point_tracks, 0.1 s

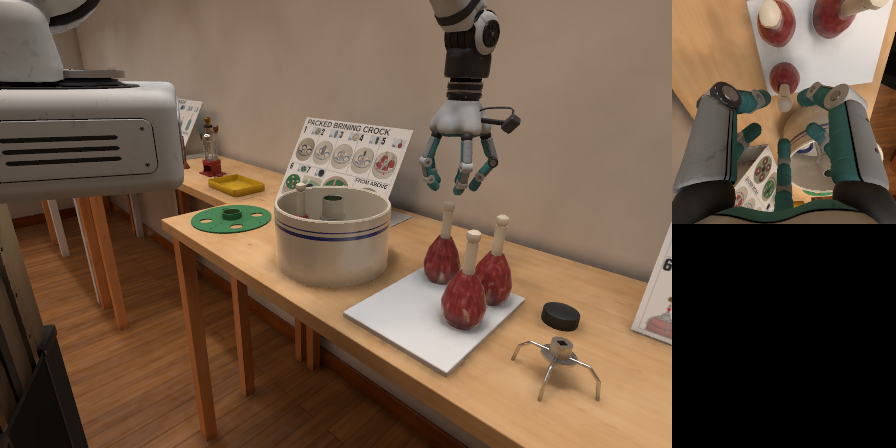R 222 -80 739, -2 93 36, -95 -13 28, 59, tips 0 -37 147, 36 -11 147, 22 30 147, -22 30 147, -36 -11 147. Base. Camera 1269, 2 -93 -36
0: (460.1, 115.5, 0.696)
1: (473.4, 182.7, 0.728)
2: (430.5, 178.7, 0.750)
3: (0.000, -0.037, 0.147)
4: (0.036, -0.011, 0.147)
5: (0.022, 0.030, 0.147)
6: (-0.022, 0.030, 0.147)
7: (-0.036, -0.011, 0.147)
base: (0.000, 0.000, 0.000)

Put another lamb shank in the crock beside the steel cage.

0: (459.0, 121.8, 0.700)
1: (471.0, 188.2, 0.733)
2: (431.0, 184.4, 0.754)
3: (0.000, -0.034, 0.147)
4: (0.032, -0.010, 0.147)
5: (0.020, 0.027, 0.147)
6: (-0.020, 0.027, 0.147)
7: (-0.032, -0.010, 0.147)
